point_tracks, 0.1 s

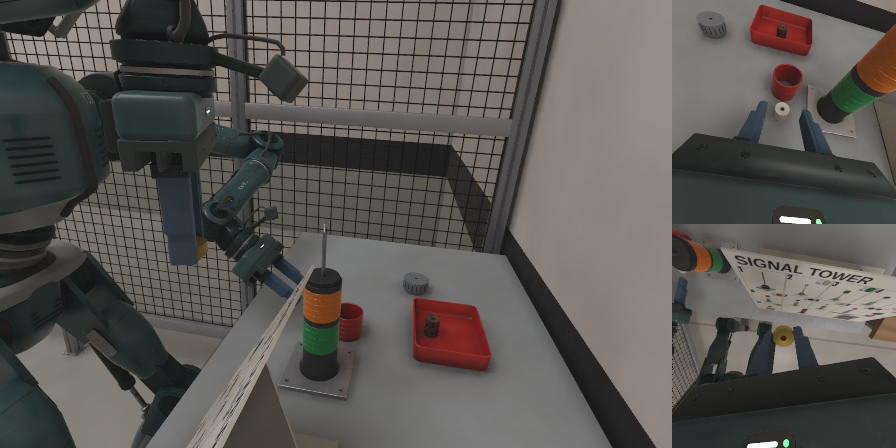R -127 14 315, -5 93 37, 19 37 -91, 27. L -71 126 709, 77 63 8, -20 35 -92, 46. Base. Camera 1217, 5 -93 -36
0: (170.5, 90.3, 0.271)
1: (191.1, 228.9, 0.336)
2: (181.1, 251.5, 0.294)
10: (248.7, 249.6, 0.700)
11: (292.8, 298.0, 0.679)
12: (302.7, 280.5, 0.739)
base: (0.000, 0.000, 0.000)

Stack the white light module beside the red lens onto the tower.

0: (170.4, 90.0, 0.271)
1: (188.5, 234.6, 0.324)
2: (184.2, 244.2, 0.306)
10: (251.9, 253.5, 0.701)
11: (296.0, 302.0, 0.680)
12: (305.6, 284.1, 0.740)
